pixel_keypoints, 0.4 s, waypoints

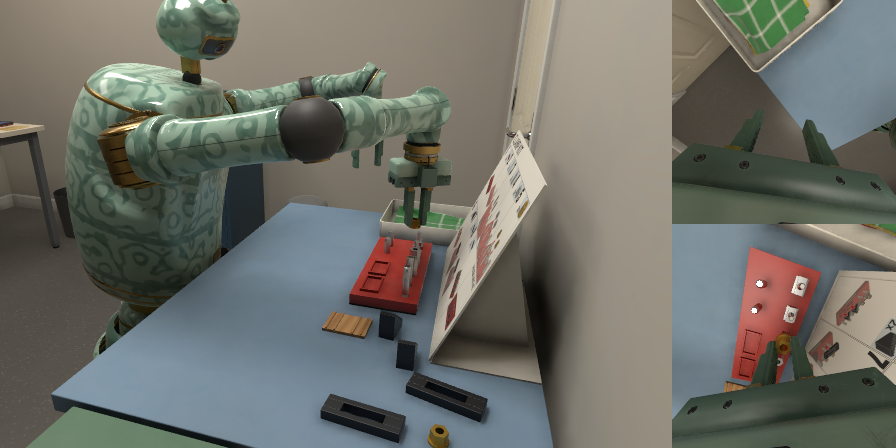R 159 -10 923, -3 94 35, 97 -6 23, 19. L 83 -165 1242, -2 94 35, -91 13 -39, 55. Base. Camera 430, 2 -93 -36

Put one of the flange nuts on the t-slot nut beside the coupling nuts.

R586416532577501534586500529 L531339500 B500500500
